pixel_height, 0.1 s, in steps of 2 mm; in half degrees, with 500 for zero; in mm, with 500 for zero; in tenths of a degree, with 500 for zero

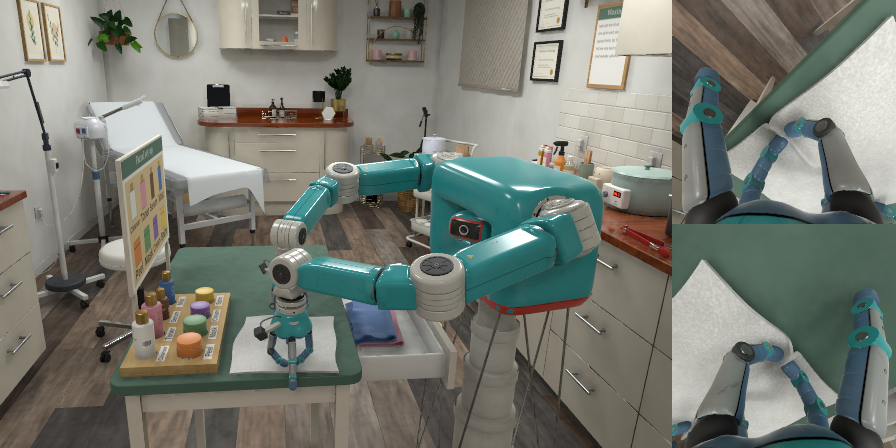R -103 595 1170, 0 100 -1, 99 0 12, 2, tips 0 -10 118, 87 0 115, 0 5 115, -86 0 117. L -83 596 962, -1 100 1, -99 -1 -13, 1, tips 0 10 118, 84 0 118, 0 -4 115, -85 0 117. Base. Camera 1426, 1 29 96, 100 -2 0

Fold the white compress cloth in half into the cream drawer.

R289317413500500500498t500517491i494500504m500482489r502500502 L290364413500500500499t500482491i494500503m500518489r505500503 B500500500
